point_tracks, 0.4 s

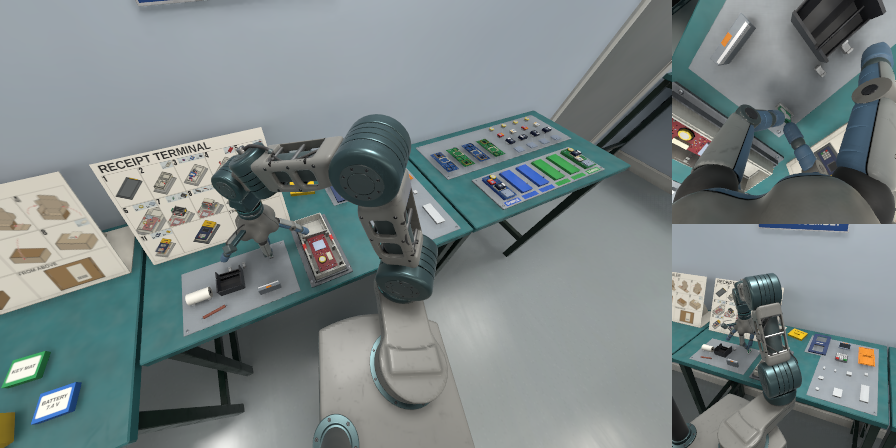R -200 64 682, 0 59 80, -39 -74 55, 5, tips 0 -12 157, 117 0 144, 0 12 157, -118 0 143. Base. Camera 636, 0 -59 -81
0: (254.9, 220.0, 0.585)
1: (267.2, 248.4, 0.675)
2: (265.3, 241.6, 0.689)
3: (0.000, -0.012, 0.157)
4: (0.117, 0.000, 0.144)
5: (0.000, 0.012, 0.157)
6: (-0.118, 0.000, 0.143)
base: (0.000, 0.000, 0.000)

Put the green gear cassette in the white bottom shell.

0: (253.7, 212.9, 0.567)
1: (266.3, 242.4, 0.658)
2: (264.8, 236.9, 0.669)
3: (0.000, -0.010, 0.156)
4: (0.111, 0.000, 0.148)
5: (0.000, 0.009, 0.155)
6: (-0.111, 0.000, 0.148)
